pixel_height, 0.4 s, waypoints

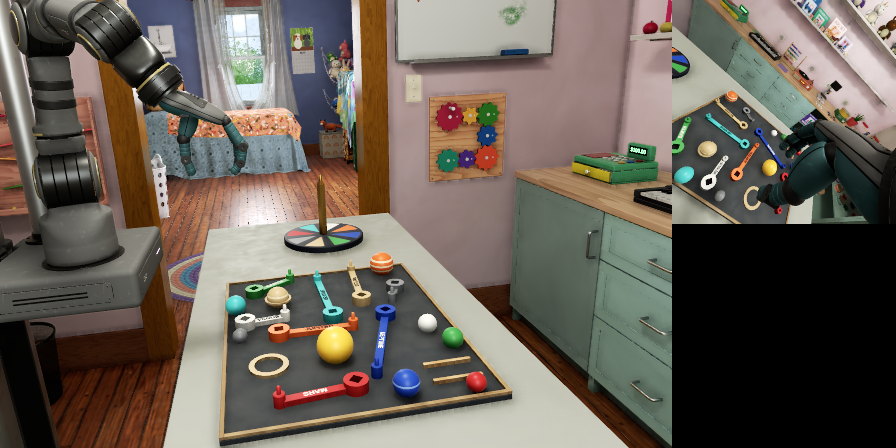R -184 131 742, 0 100 6, 100 0 9, 51, tips 13 8 105, 18 72 106, 3 71 105. Base. Camera 421, -1 29 96, 100 5 0

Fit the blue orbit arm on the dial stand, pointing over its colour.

R293220196521528499476t501512498i500491500m500495500 B500500500
